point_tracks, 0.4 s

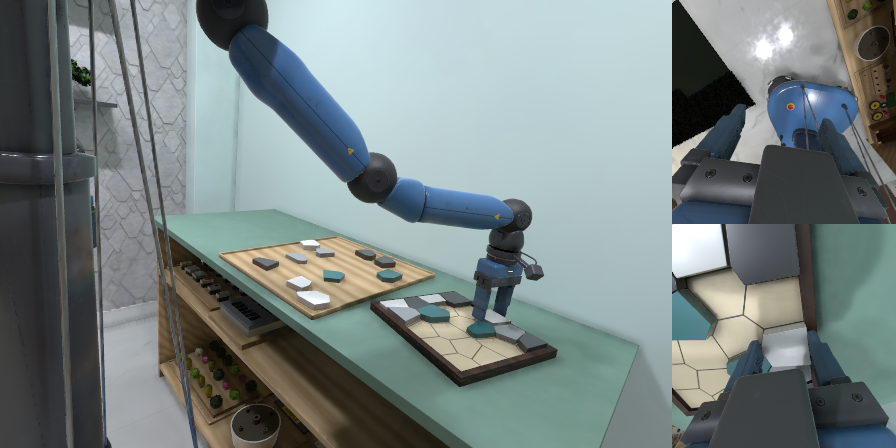R 349 199 785, -11 97 23, 89 -1 45, 59. L -675 45 880, -11 97 23, 99 9 8, 94. Base. Camera 1133, 11 -97 -23
0: (500.3, 261.0, 0.757)
1: (476.4, 312.9, 0.767)
2: (500.4, 308.7, 0.803)
10: (66.8, 194.3, 0.853)
11: (93.6, 242.7, 0.885)
12: (46.3, 238.9, 0.875)
base: (0.000, 0.000, 0.000)

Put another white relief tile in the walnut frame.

0: (500.5, 261.5, 0.757)
1: (474.2, 313.9, 0.763)
2: (502.8, 308.9, 0.806)
